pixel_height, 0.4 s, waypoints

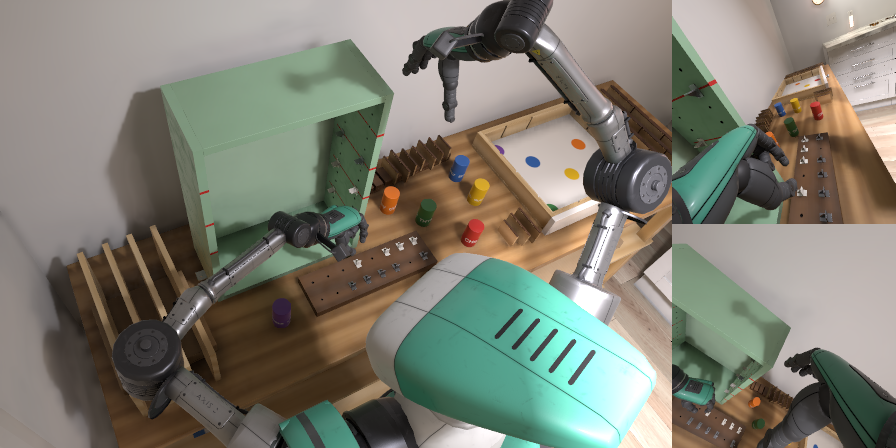R 208 568 672, 0 100 0, -46 0 89, 96, tips 15 -12 123, 21 106 124, 4 106 125, -13 107 122, -28 104 102. L 143 967 632, 38 93 1, -59 25 -77, 9, tips 15 -30 124, 15 -65 126, 7 -44 74, -10 -41 66, -21 -39 60. Base. Camera 1126, 8 81 57, 99 -10 0

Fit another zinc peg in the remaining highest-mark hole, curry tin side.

R428090557 L353272074509538539501t500500500i499499500m500500500r500500499l500500500 B500500500
